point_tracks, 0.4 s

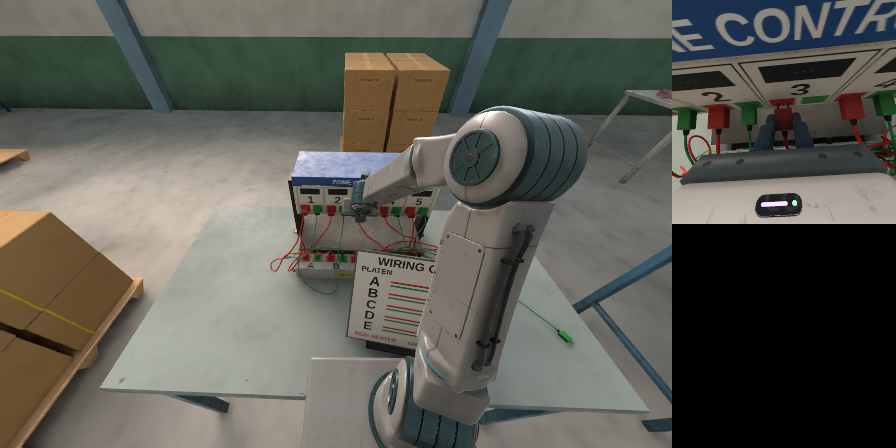R 78 -36 798, 1 15 99, 100 2 -1, 24. Base. Camera 767, 0 -71 -70
0: (360.4, 205.0, 0.680)
1: (350.8, 212.7, 0.798)
2: (363.1, 213.0, 0.798)
base: (0.000, 0.000, 0.000)

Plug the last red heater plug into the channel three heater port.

0: (360.4, 202.2, 0.687)
1: (354.2, 210.0, 0.806)
2: (359.8, 210.2, 0.806)
